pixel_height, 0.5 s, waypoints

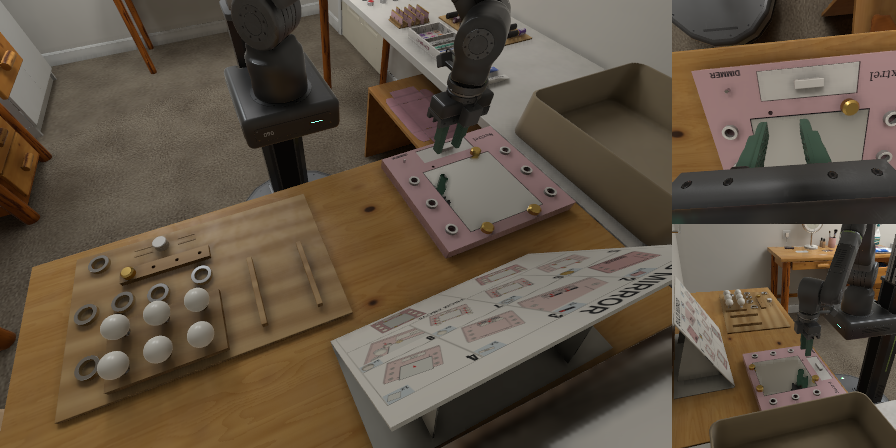R 231 464 550, 1 100 0, 93 -1 37, 36. Base. Camera 553, -2 81 59, 100 3 0

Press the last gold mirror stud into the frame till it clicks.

R365169092500501501500 B500500500
